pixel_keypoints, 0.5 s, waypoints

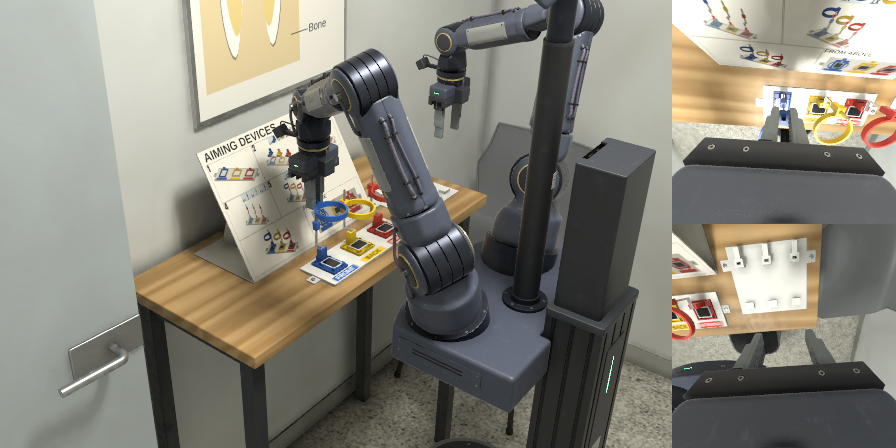R 270 -233 2041, 0 87 49, 64 -38 67, 60. L -46 -49 1806, 0 86 50, 64 -39 66, 13. Base. Camera 1868, 0 -87 -50

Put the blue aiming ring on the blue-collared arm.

R613286500 L477397503481469501475475506 B500500500
